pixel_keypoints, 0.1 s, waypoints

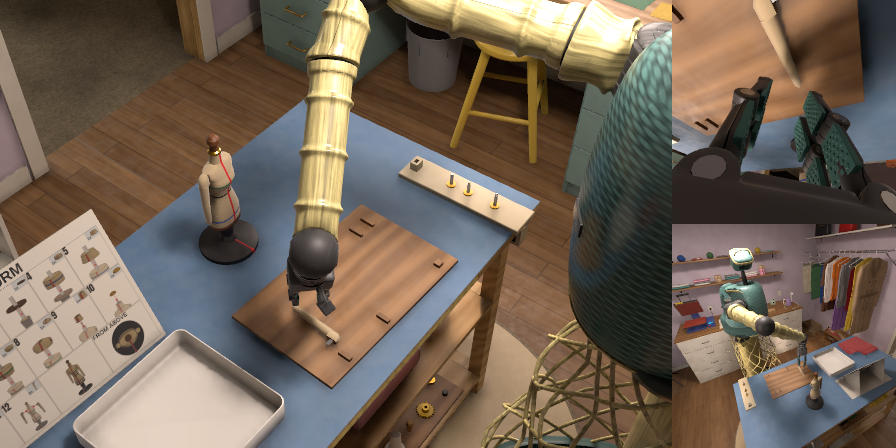R -55 127 1665, -8 34 94, -99 9 -11, 36. Base. Camera 1400, -2 -69 -72

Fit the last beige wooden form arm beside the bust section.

R499603501495609504469625497 B500500500
